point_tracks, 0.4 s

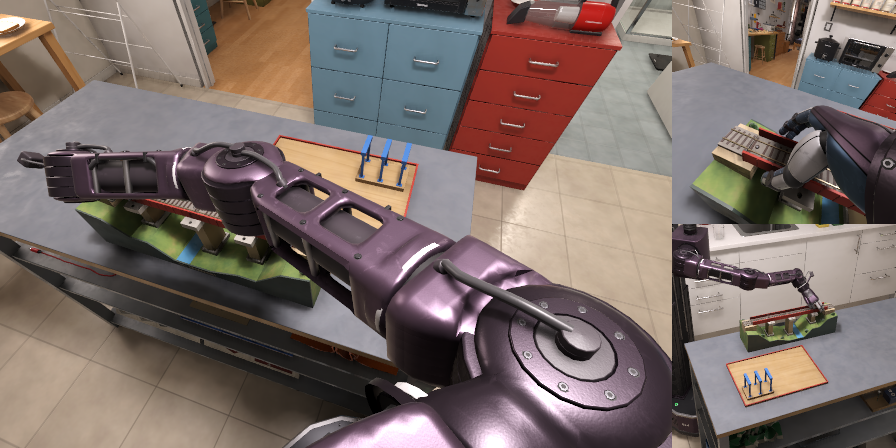R -410 -77 628, -46 39 80, 31 -77 56, 54, tips 13 6 105, 20 73 106, 6 73 105, -8 34 56, -18 33 49. Base. Head -37 53. Camera 599, 0 -61 -80
0: (119.0, 147.6, 0.532)
1: (109.6, 197.1, 0.607)
2: (135.5, 170.0, 0.649)
3: (0.013, 0.006, 0.105)
4: (0.020, 0.073, 0.106)
5: (0.006, 0.073, 0.105)
6: (-0.008, 0.034, 0.056)
7: (-0.018, 0.033, 0.049)
base: (0.000, 0.000, 0.000)
head: (-0.645, 0.919)

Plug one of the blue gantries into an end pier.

0: (130.3, 120.6, 0.514)
1: (121.9, 179.6, 0.586)
2: (144.2, 152.0, 0.629)
6: (-0.008, 0.034, 0.057)
7: (-0.017, 0.033, 0.050)
